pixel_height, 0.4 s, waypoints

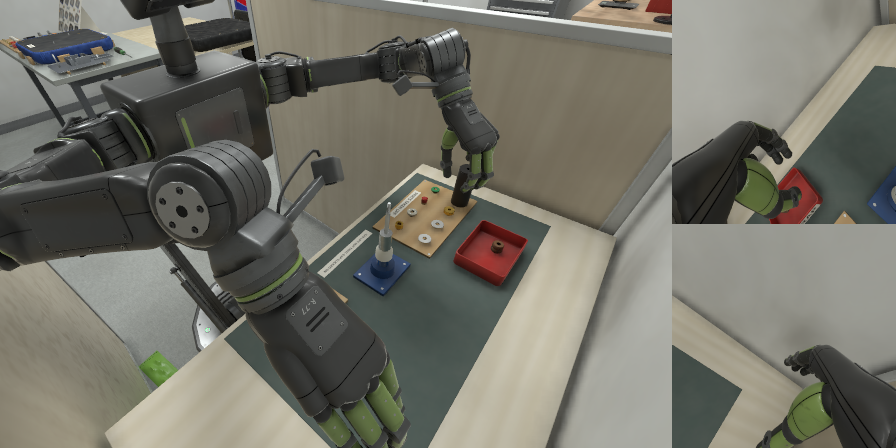R -2 336 131, 0 100 0, 77 0 -64, 96, tips 15 -12 123, 21 106 124, 4 106 125, -13 107 122, -28 104 102. L 224 371 521, 2 100 -2, -52 2 86, 37, tips 15 -21 124, 24 -72 125, 6 -73 126, -10 -40 66, -22 -40 59. Base. Camera 645, -2 68 73, 100 3 0

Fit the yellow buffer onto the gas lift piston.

R343382310500500500500 L386194273500501501501t500500500i500500500m500500500r500500500l500500500 B500500500
